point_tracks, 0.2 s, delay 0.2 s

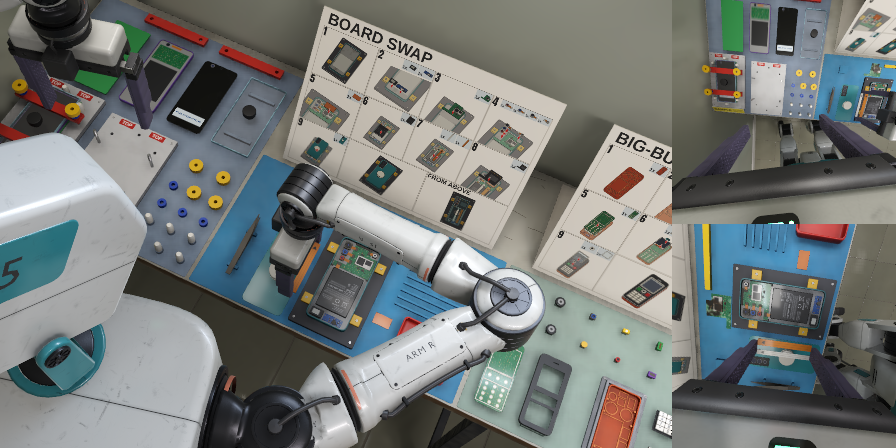R -60 64 1207, -7 42 91, -42 81 -41, 97. L -333 -162 1009, -7 43 90, 98 21 -3, 128. Base. Camera 2031, 7 -43 -90
0: (301.3, 232.5, 1.098)
1: (314.3, 233.0, 1.231)
2: (283.3, 291.3, 1.183)
10: (73.9, 51.5, 0.901)
11: (147.7, 117.6, 1.007)
12: (44.7, 96.1, 1.011)
base: (0.000, 0.000, 0.000)

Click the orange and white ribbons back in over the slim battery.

0: (347.9, 258.7, 1.106)
1: (355.9, 257.6, 1.237)
2: (327.6, 314.8, 1.191)
10: (74.3, 52.0, 0.901)
11: (147.9, 117.9, 1.007)
12: (44.9, 96.3, 1.011)
